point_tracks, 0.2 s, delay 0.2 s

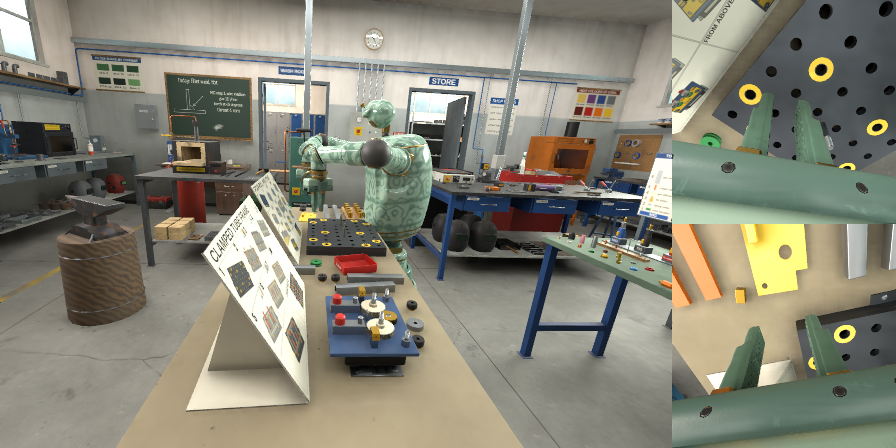R -143 -151 1537, -5 96 26, 100 3 8, 40. L -74 -61 1231, -4 97 26, 83 -11 55, 21. Base. Camera 1264, 5 -96 -27
0: (307.0, 168.5, 1.505)
1: (300.3, 192.5, 1.534)
2: (312.5, 193.0, 1.539)
10: (317.5, 177.6, 1.200)
11: (321.0, 207.3, 1.242)
12: (312.2, 208.1, 1.220)
base: (0.000, 0.000, 0.000)

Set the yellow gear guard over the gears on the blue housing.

0: (306.6, 169.2, 1.514)
1: (301.2, 193.1, 1.544)
2: (310.9, 193.5, 1.547)
10: (317.6, 177.6, 1.200)
11: (321.0, 207.2, 1.242)
12: (312.2, 208.0, 1.220)
